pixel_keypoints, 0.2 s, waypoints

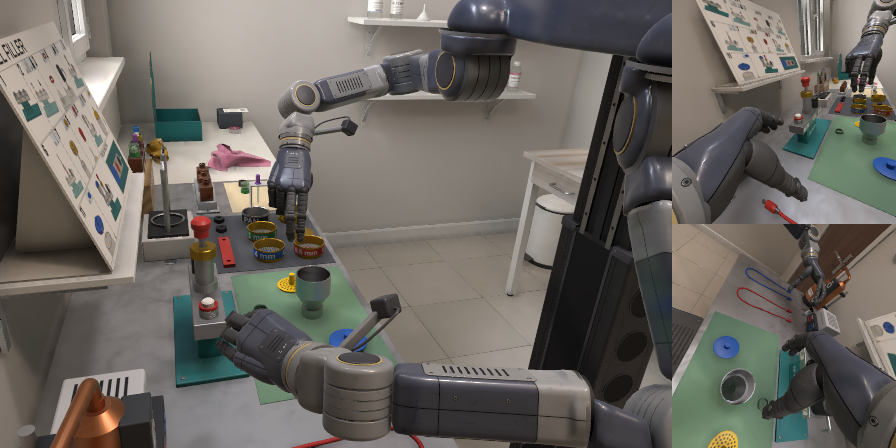R -71 -2 1006, -5 91 40, -4 40 -92, 90, tips 15 -6 124, 24 99 125, 7 99 125, -10 40 66, -21 38 59. L -81 168 714, -10 40 91, 79 58 -17, 96, tips 15 12 123, 21 -106 124, 4 -106 125, -12 -107 122, -28 -104 102. Base. Camera 619, 5 -91 -40

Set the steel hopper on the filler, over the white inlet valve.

R470420515468493511471526518t500500500i500500500m500500500r500500500l501500500 L439654500 B500500500
